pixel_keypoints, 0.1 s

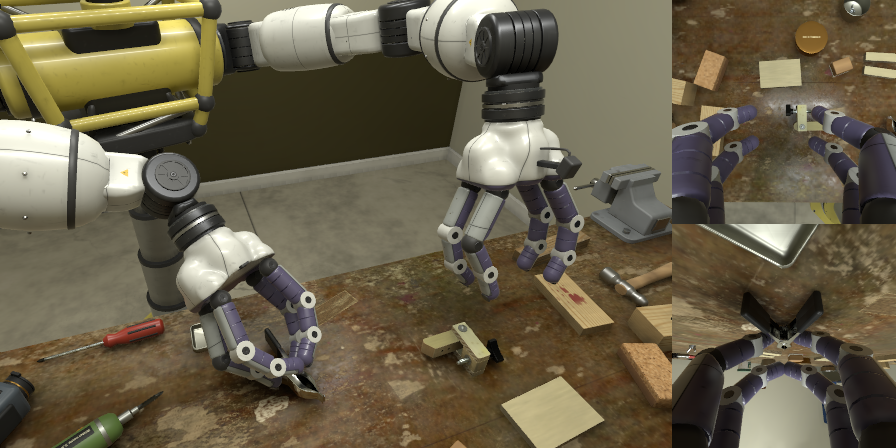R -71 218 688, 57 82 0, 63 -43 65, 26, tips 29 -26 234, 29 26 233, -29 10 228, -29 -10 228. L 275 75 698, 9 95 29, -94 18 -30, 89, tips 29 58 235, 29 -57 234, -29 -58 234, -29 58 235. Camera 1534, 4 -81 -58

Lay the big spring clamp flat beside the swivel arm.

R412597486451698497460684475t500524491i500466486m500483492r500517492 L673434530642551527699531529t500500500i500500500m500500500r500500500
